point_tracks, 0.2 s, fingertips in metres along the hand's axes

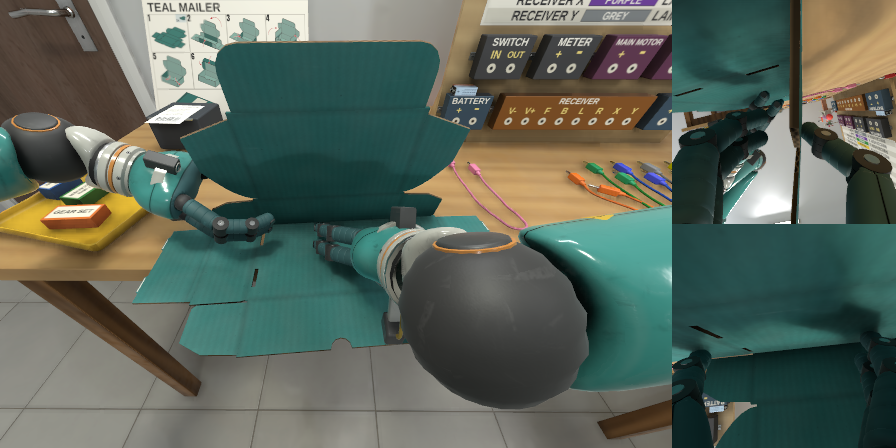R 54 20 349, -5 -9 99, -100 -2 -5, 126, tips 0 -79 143, 12 78 145, -12 76 146. L -96 -22 335, 93 25 26, 8 -85 52, 30, tips 0 24 145, 12 -23 147, -12 -23 147. Base. Head 0 42. Camera 266, 0 -74 -67
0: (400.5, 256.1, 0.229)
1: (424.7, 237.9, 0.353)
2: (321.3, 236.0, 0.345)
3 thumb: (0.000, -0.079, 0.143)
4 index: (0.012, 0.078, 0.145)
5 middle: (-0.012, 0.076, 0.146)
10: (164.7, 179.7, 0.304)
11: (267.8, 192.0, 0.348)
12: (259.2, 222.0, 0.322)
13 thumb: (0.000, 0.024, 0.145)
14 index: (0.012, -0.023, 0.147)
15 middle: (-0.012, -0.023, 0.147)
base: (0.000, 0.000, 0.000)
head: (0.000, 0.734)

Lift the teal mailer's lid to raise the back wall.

0: (401.2, 261.0, 0.235)
1: (423.8, 243.4, 0.358)
2: (323.8, 240.1, 0.350)
3 thumb: (0.000, -0.071, 0.146)
4 index: (0.012, 0.065, 0.150)
5 middle: (-0.012, 0.077, 0.145)
10: (164.7, 189.3, 0.305)
11: (266.4, 204.9, 0.343)
12: (259.7, 227.6, 0.328)
13 thumb: (0.000, 0.019, 0.144)
